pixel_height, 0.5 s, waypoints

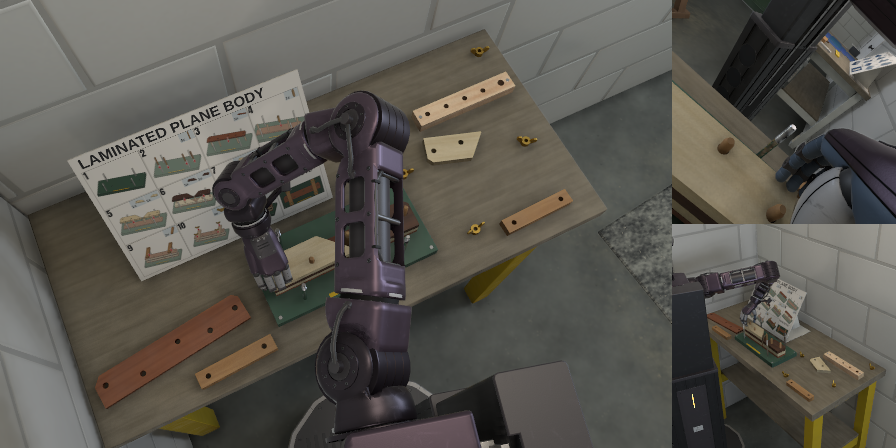R -93 1080 323, 0 100 0, 43 0 -90, 41, tips 12 13 104, 18 66 105, 3 66 105, -10 66 102, -23 68 92. Base. Camera 1177, 1 94 35, 100 -1 0

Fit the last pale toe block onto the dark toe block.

R275248158500530500528t500486501i500514500m500514500r500514500l500513498 B500500500
